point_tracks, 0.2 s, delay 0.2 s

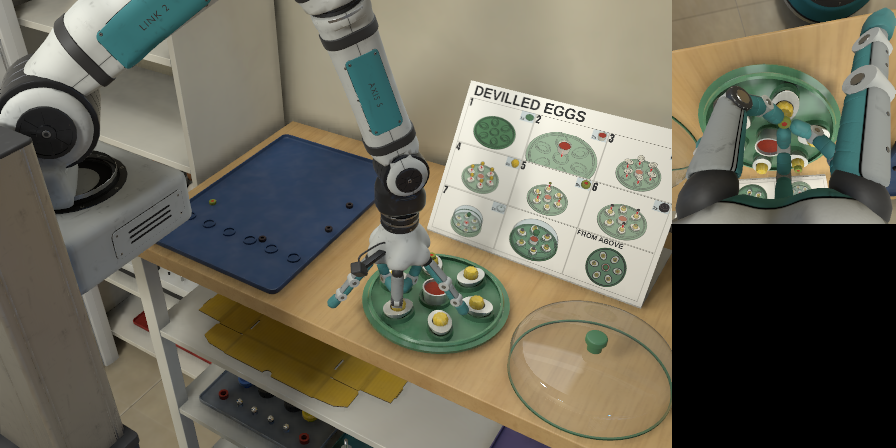R 105 120 1221, 4 81 58, 12 -58 80, 13, tips 0 -14 132, 106 -34 136, 10 12 132, -9 12 132, -106 -34 135. Base. Camera 867, -4 -81 -58
0: (398.4, 237.4, 1.151)
1: (396.8, 301.2, 1.207)
2: (397.7, 288.0, 1.234)
3: (0.000, -0.014, 0.132)
4: (0.106, -0.034, 0.136)
5: (0.010, 0.012, 0.132)
6: (-0.009, 0.012, 0.132)
7: (-0.106, -0.034, 0.135)
base: (0.000, 0.000, 0.000)

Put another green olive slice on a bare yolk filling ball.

0: (398.8, 243.9, 1.159)
1: (397.2, 307.3, 1.215)
2: (398.2, 293.5, 1.243)
3: (0.000, -0.015, 0.132)
4: (0.107, -0.034, 0.135)
6: (-0.009, 0.013, 0.132)
